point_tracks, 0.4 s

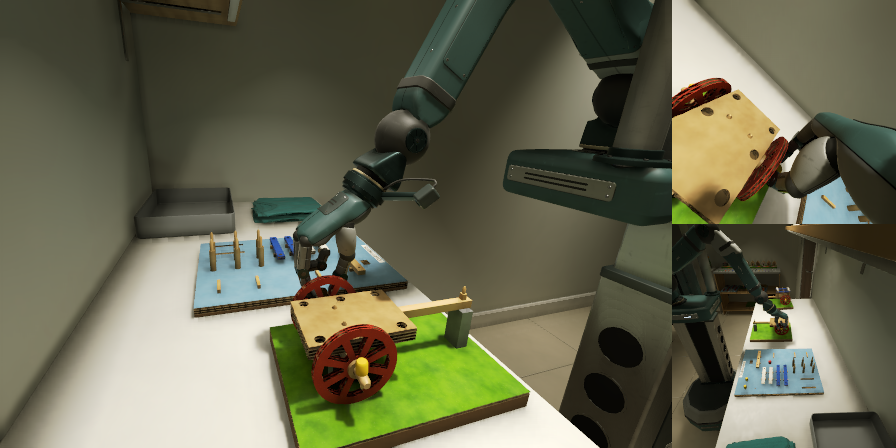R -19 90 474, -5 95 30, -93 6 -35, 8, tips 15 30 125, 16 64 126, 7 43 70. Base. Camera 326, 5 -95 -30
0: (324.8, 204.3, 0.438)
1: (330.9, 285.3, 0.479)
2: (312.0, 287.8, 0.469)
3: (0.015, 0.030, 0.125)
4: (0.016, 0.064, 0.126)
5: (0.007, 0.043, 0.070)
base: (0.000, 0.000, 0.000)

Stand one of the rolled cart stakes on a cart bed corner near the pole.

0: (310.6, 188.7, 0.444)
1: (318.0, 270.0, 0.485)
2: (298.8, 272.1, 0.475)
3: (0.015, 0.031, 0.125)
4: (0.016, 0.063, 0.126)
5: (0.006, 0.044, 0.074)
